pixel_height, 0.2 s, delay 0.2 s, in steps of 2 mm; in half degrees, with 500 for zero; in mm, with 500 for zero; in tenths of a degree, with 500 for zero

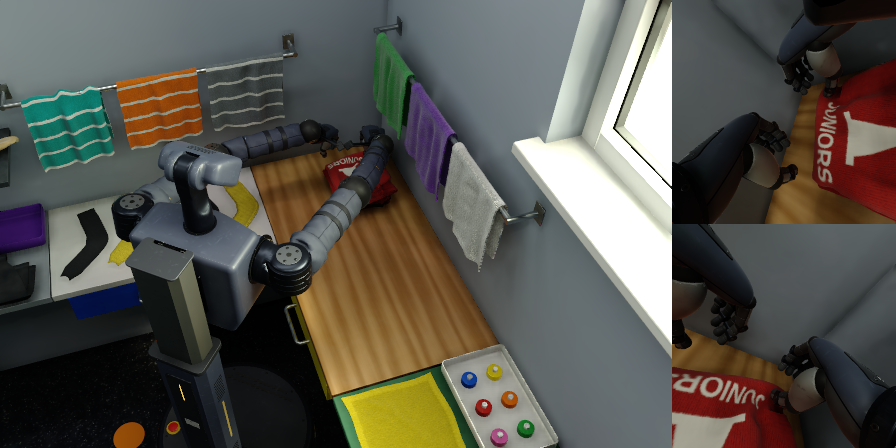R 87 1500 1790, -12 93 35, -8 -36 93, 28, tips 15 25 125, 21 68 125, 4 69 125, -12 68 122, -28 70 109. L -37 1500 1773, -6 98 20, -50 14 -85, 28, tips 15 -25 125, 21 -68 125, 4 -68 125, -13 -69 122, -28 -71 110. Base. Camera 2397, 0 73 69, 100 1 0

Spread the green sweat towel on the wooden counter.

R363146453500500500501t500500500i500500500m500500500r500500500l500500501 L326150451500502498501t500500500i500499499m500500501r500500500l500500500 B500500500
